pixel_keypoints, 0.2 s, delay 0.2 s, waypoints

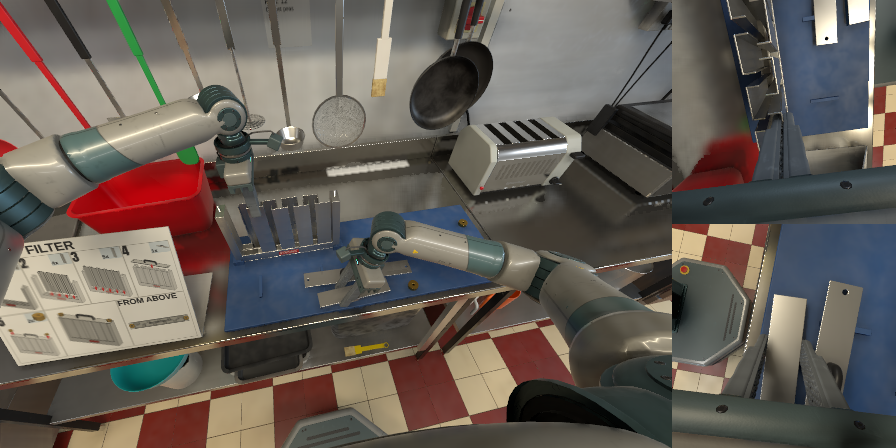R 18 192 733, -35 68 65, -24 -73 64, 41. L -203 -33 675, 0 66 75, 19 74 -64, 1. Base. Head -12 49. Camera 709, 0 -66 -75

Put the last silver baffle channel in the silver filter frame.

R524548449505594472504583438 L409431520420493511420478523 B500500500 E501500
